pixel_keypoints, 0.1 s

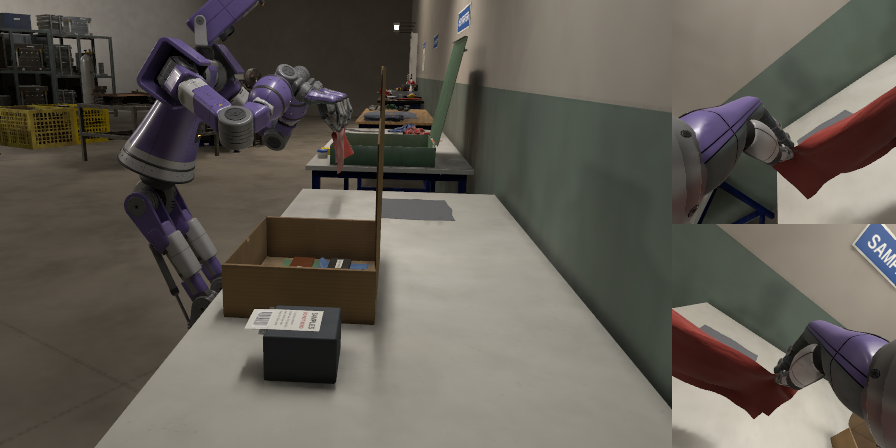R 8 -300 1805, 35 92 20, 93 -31 -18, 0, tips 14 37 125, 22 48 125, 4 48 125, -13 47 122. L 30 -357 2024, 34 92 20, -93 31 18, 0, tips 14 -38 125, 22 -49 125, 4 -49 126, -13 -47 121. Base. Camera 1251, 1 -97 -25

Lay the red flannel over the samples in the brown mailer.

R488300500t503519493i498491496m501497498r500500500 L496297500t502482493i498510496m501505498r500500500 B501483500
